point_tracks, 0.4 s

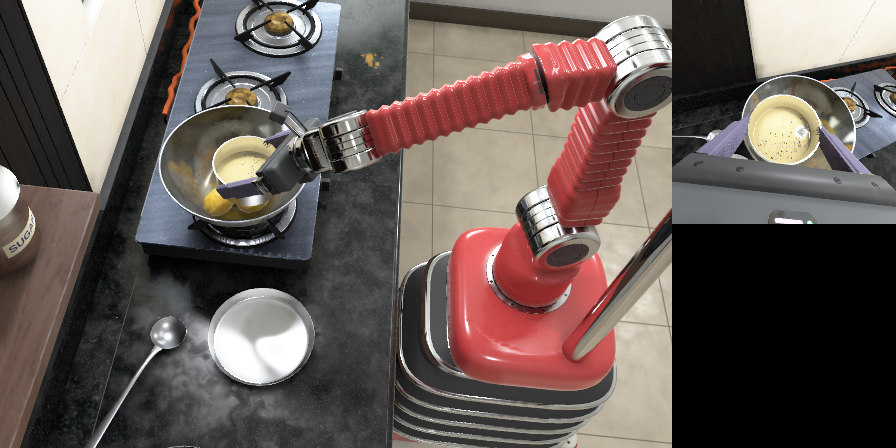R -155 -97 1215, -64 8 76, 52 -69 51, 112. Camera 1242, 6 -56 -83
0: (286.4, 156.6, 1.124)
1: (222.5, 192.3, 1.182)
2: (266.9, 142.9, 1.248)

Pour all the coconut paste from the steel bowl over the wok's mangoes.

0: (280.1, 157.9, 1.121)
1: (218.6, 192.0, 1.181)
2: (257.5, 146.8, 1.241)
